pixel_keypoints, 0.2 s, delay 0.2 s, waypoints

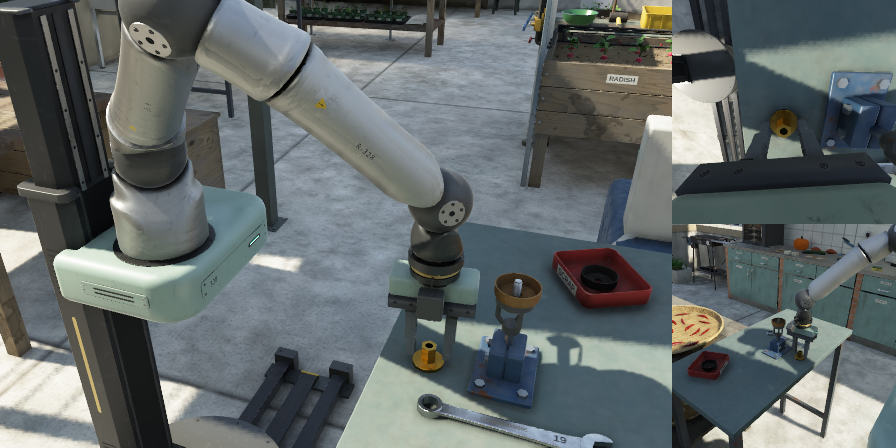R 127 168 827, 2 88 48, 97 11 -23, 38. Camera 576, -2 -88 -48

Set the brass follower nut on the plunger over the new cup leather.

R597567497585676493599679503
